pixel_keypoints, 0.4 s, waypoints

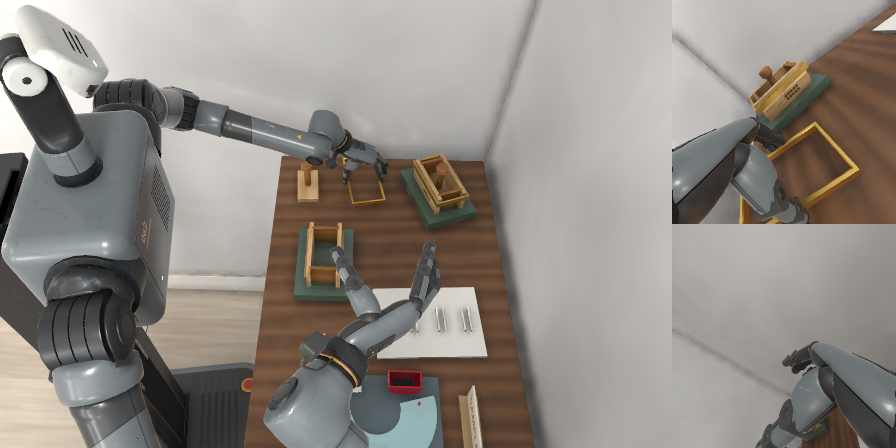R 61 41 697, -5 -81 58, 99 2 12, 96, tips 17 -13 122, 29 106 123, 6 107 125, -18 107 121. L 77 -128 1501, 1 59 81, -99 14 -9, 87, tips 16 4 123, 28 -99 125, 6 -98 125, -13 -42 57. Camera 2024, 0 -60 -80

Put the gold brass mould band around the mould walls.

R557678499 L523377468508426475541417469t503459498i499516503m500518499r500500500
